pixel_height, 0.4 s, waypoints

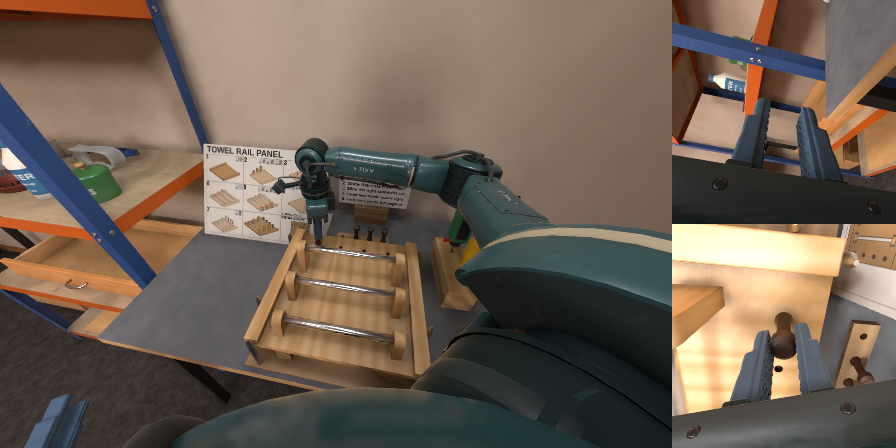R -48 403 449, 0 100 0, -14 0 99, 19. L -399 428 81, -35 1 94, 2 100 -1, 24. Base. Head -35 40. Camera 540, 0 64 77, 100 0 0

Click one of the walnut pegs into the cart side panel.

R317236117501499499481 L067408112500500501500 B499500500 E501500
